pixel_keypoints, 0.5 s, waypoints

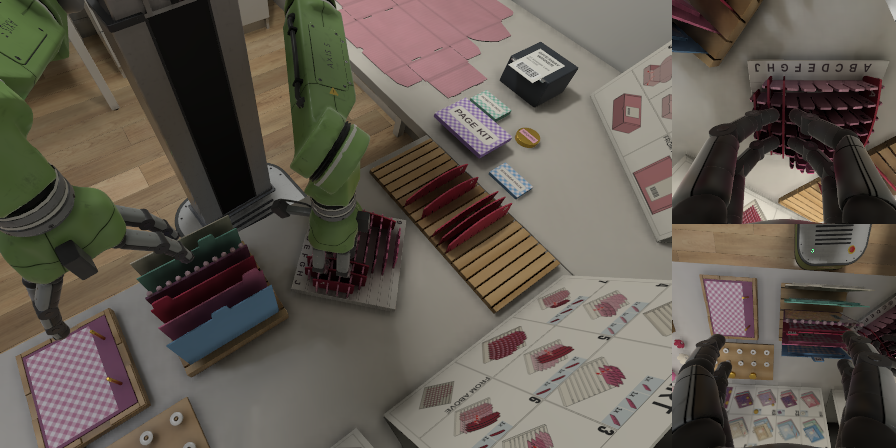R -250 63 448, -4 51 86, 78 -52 34, 126, tips 18 -74 147, 18 74 147, -18 74 147, -18 -74 147. L 3 55 649, 4 54 84, 22 -82 52, 10, tips 18 13 146, 18 -13 146, -18 -13 146, -18 13 146. Base. Camera 654, 4 -51 -86

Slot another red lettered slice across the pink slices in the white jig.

R224501500218637500341529500 L516451481519511478514526487t500498501i500503501m500502501r500498501 B500500500
